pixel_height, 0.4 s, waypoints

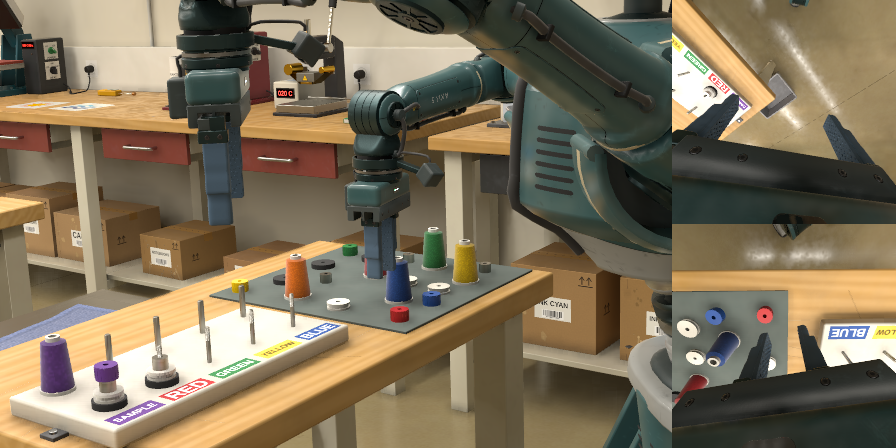R 43 394 1470, -1 100 -1, -42 -1 -91, 35. L -111 199 1013, 0 100 0, 0 0 -100, 110. Base. Camera 479, -1 22 98, 100 5 0

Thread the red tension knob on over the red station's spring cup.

R398282053500491500500 L226197280
